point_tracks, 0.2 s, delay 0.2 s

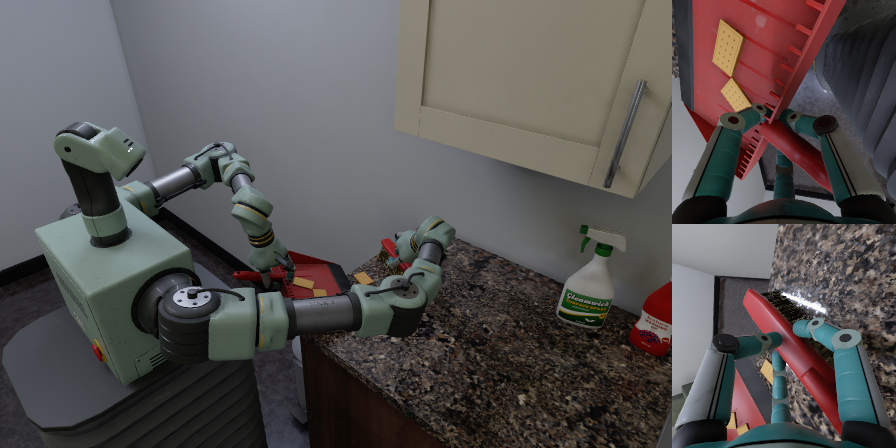R 181 92 1264, -23 27 93, 28 94 -21, 23, tips 0 -11 140, 24 7 145, -22 5 145. L -148 157 1132, 17 79 59, -29 61 -74, 0, tips 0 3 145, 11 -8 145, -7 -3 146. Camera 810, -2 -85 -53
0: (414.8, 245.5, 1.152)
1: (395.8, 247.8, 1.269)
2: (400.3, 262.1, 1.260)
3: (0.000, -0.011, 0.140)
4: (0.024, 0.007, 0.145)
5: (-0.022, 0.005, 0.145)
10: (265.1, 248.7, 1.062)
11: (276.0, 286.8, 1.125)
12: (279.1, 281.2, 1.140)
13: (0.000, 0.003, 0.145)
14: (0.011, -0.008, 0.145)
15: (-0.007, -0.003, 0.146)

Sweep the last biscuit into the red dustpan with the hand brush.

0: (378.5, 257.2, 1.128)
1: (363.3, 261.2, 1.243)
2: (366.2, 270.9, 1.237)
3: (0.000, -0.009, 0.140)
4: (0.003, 0.005, 0.137)
5: (-0.003, 0.002, 0.137)
10: (265.2, 248.8, 1.061)
11: (272.7, 292.7, 1.110)
12: (282.0, 275.6, 1.155)
13: (0.000, -0.026, 0.122)
14: (-0.024, 0.016, 0.110)
15: (0.026, 0.018, 0.114)
